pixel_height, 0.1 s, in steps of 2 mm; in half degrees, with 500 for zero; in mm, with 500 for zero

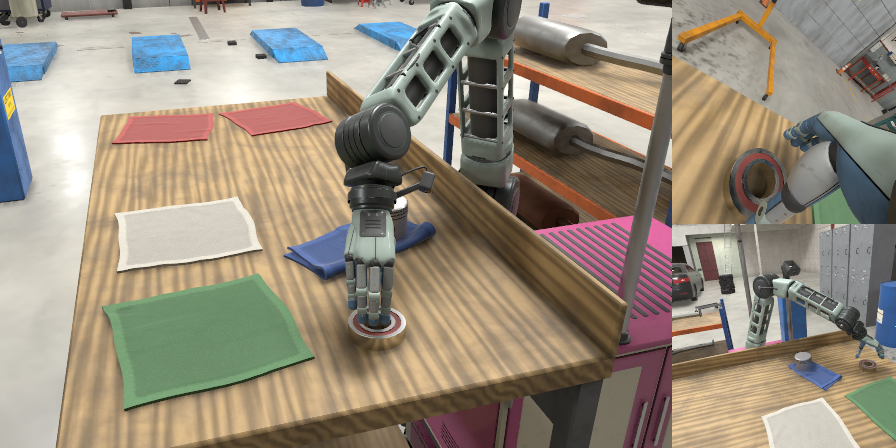R 54 469 743, 0 100 0, -5 0 -100, 81, tips 13 -10 103, 18 89 104, 4 89 106, -10 90 102, -23 85 87. Camera 1410, -1 44 90, 100 1 0

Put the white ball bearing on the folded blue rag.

R380306462t500500500i500500501m500500500r500500500l499503498
